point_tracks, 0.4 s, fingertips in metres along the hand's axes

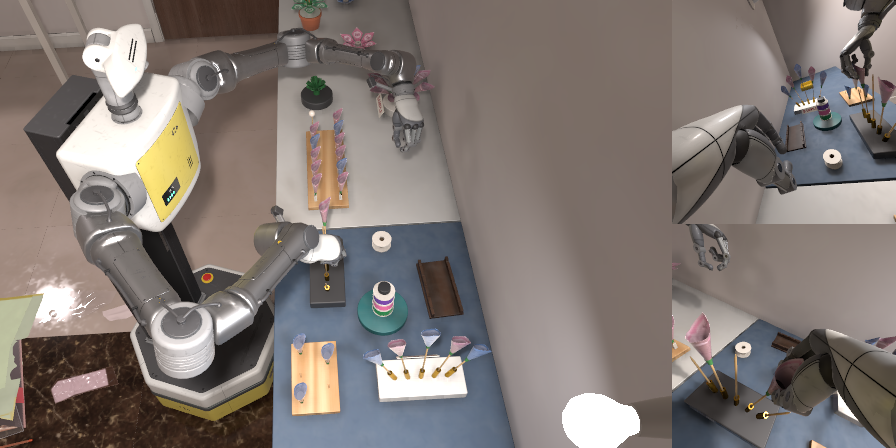R -26 80 1428, 0 35 94, 99 -10 4, 13, tips 16 33 134, 26 63 135, 7 61 135, -12 47 60. L 185 -217 1610, -10 82 56, -39 -55 74, 4, tips 17 -36 122, 18 -65 124, 7 -47 80, -11 -44 71. Base. Camera 1397, -3 -61 -79
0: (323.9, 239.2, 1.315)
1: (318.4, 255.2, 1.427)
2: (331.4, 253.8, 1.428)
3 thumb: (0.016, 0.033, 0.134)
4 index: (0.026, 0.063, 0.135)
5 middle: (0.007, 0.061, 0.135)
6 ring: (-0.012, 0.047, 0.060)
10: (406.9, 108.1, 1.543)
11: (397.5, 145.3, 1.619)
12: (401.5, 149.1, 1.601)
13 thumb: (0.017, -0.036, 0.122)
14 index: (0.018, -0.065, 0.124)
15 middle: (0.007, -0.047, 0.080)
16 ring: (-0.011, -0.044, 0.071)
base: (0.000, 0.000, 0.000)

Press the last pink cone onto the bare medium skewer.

0: (324.0, 240.9, 1.325)
1: (321.2, 256.5, 1.437)
2: (329.0, 255.7, 1.438)
3 thumb: (0.016, 0.053, 0.128)
4 index: (0.023, 0.052, 0.131)
5 middle: (0.007, 0.053, 0.132)
10: (406.9, 108.1, 1.543)
11: (397.6, 145.3, 1.620)
12: (401.6, 149.1, 1.602)
